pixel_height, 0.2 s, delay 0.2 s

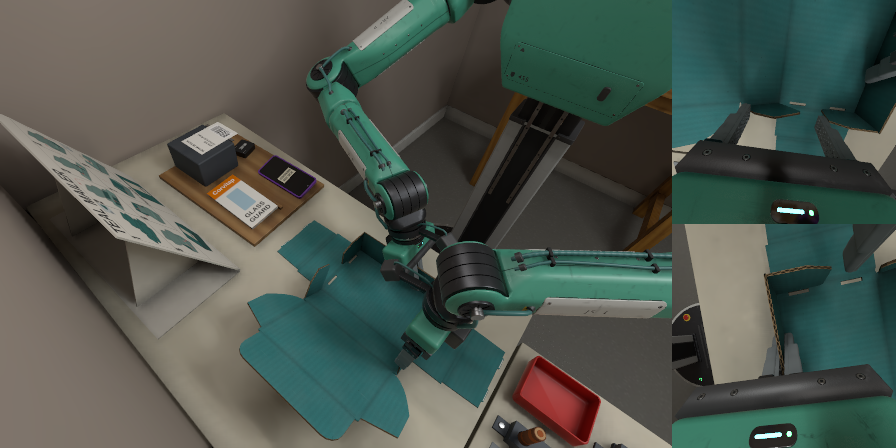R 203 605 354, 31 91 -29, -66 -2 -75, 3. L 175 560 216, -5 100 2, 67 2 74, 87. Base. Camera 626, 5 77 64, 100 -6 0

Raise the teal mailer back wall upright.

R415282020500502500497 L431323070501500499498 B500500500
